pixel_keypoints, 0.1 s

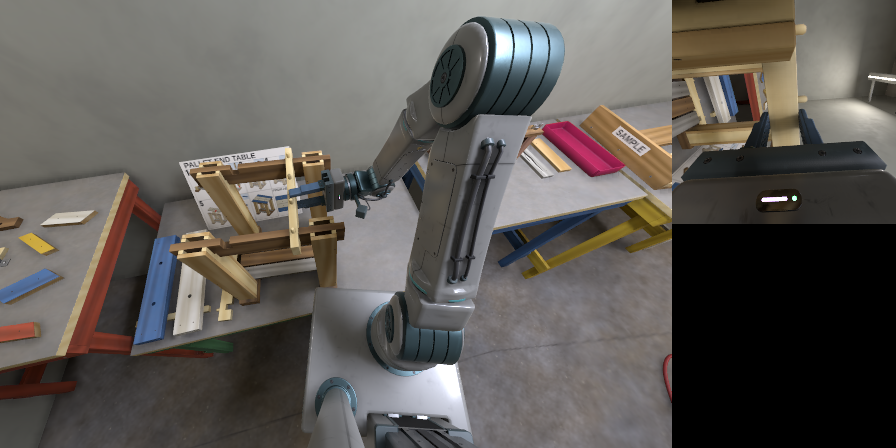R -101 -62 559, -96 23 -15, 0 -52 -85, 39. Base. Camera 819, 0 -53 -85

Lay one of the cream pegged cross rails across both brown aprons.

R505452520461475513458457530 B500500500
